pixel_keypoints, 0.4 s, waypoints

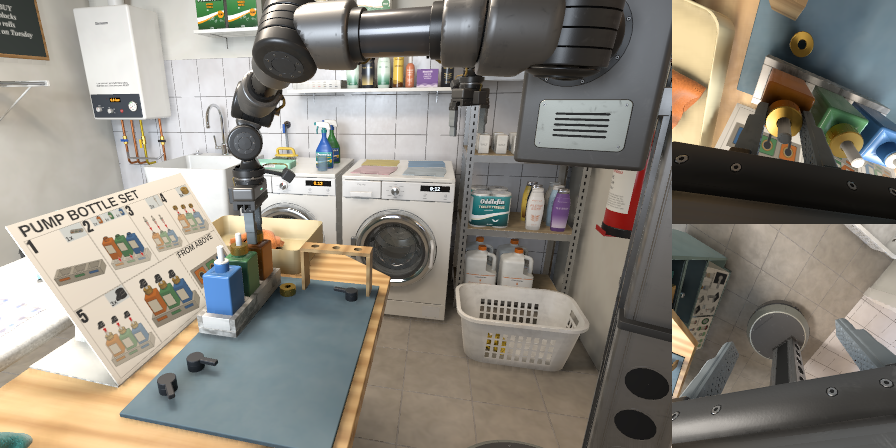R 395 -280 1199, 2 95 32, 86 -18 47, 110. L -183 25 902, 3 95 31, -8 31 -95, 36. Base. Camera 453, -1 -95 -32

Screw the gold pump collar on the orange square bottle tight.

R633297500 L413437501409518519429512482 B500500500
